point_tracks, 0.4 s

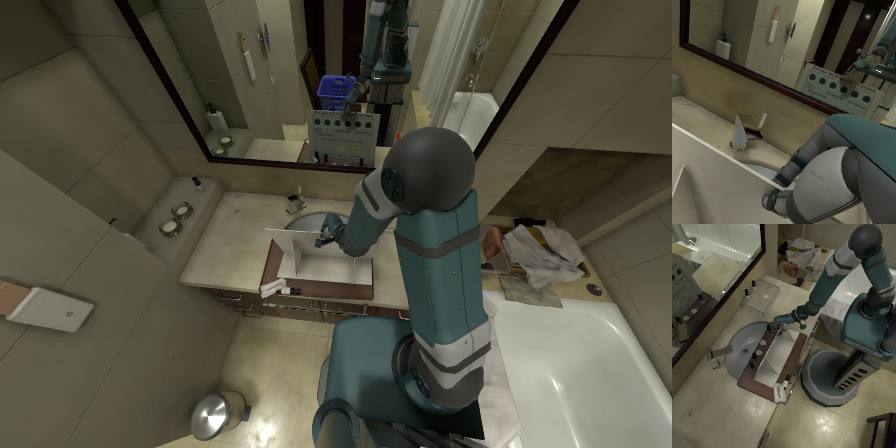R -48 33 807, -42 41 81, 0 -89 46, 0, tips 16 37 124, 17 51 125, 6 44 66. Base. Head 8 55. Camera 1754, 0 -57 -82
0: (336.0, 217.6, 0.711)
1: (321.7, 234.6, 0.803)
2: (321.9, 229.6, 0.812)
3: (0.016, 0.037, 0.124)
4: (0.017, 0.051, 0.125)
5: (0.006, 0.044, 0.066)
base: (0.000, 0.000, 0.000)
head: (0.140, 0.959)

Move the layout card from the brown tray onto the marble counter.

0: (332.1, 203.8, 0.680)
1: (317.9, 223.3, 0.772)
2: (318.0, 218.2, 0.782)
3: (0.016, 0.046, 0.121)
4: (0.019, 0.040, 0.122)
5: (0.006, 0.044, 0.064)
head: (0.140, 0.957)
